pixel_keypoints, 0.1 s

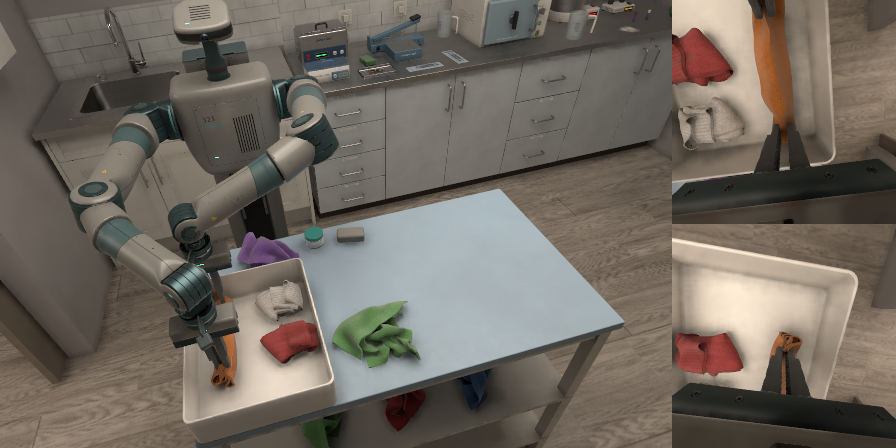R -257 310 965, 7 75 66, -96 23 -15, 7. L -305 192 1105, 7 75 66, -97 22 -14, 13. Base. Camera 1761, -7 -75 -66

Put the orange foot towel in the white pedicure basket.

R374664515392708513384712514 L371570512378618512388615511 B500500500
